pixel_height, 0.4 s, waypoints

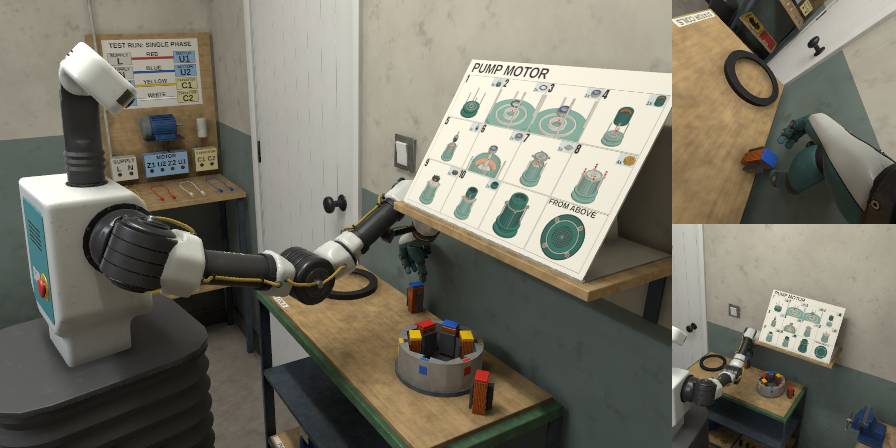R 190 574 1275, 20 97 9, -34 -2 94, 41, tips 15 19 124, 24 75 125, 7 75 126, -10 40 66, -22 39 60. Base. Camera 693, 0 33 94, 100 1 0

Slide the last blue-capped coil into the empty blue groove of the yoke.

R416277104500500500490t500509498i499495499m500495498r500500498l501501498 B500500500
